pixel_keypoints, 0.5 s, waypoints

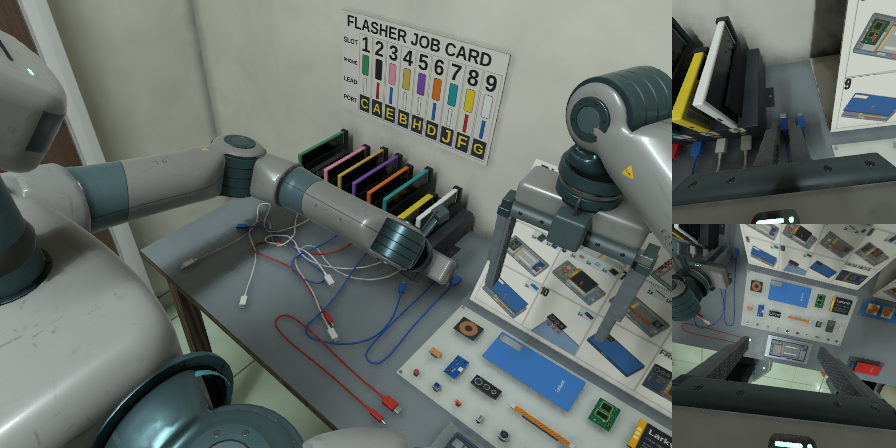R 261 96 612, 1 77 64, 77 40 -50, 128. L 222 98 1032, 46 25 85, 74 43 -53, 15. Base. Camera 756, -1 -77 -64

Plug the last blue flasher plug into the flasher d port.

R736504500652574500769659500 L583543472605564478597557471 B500500500
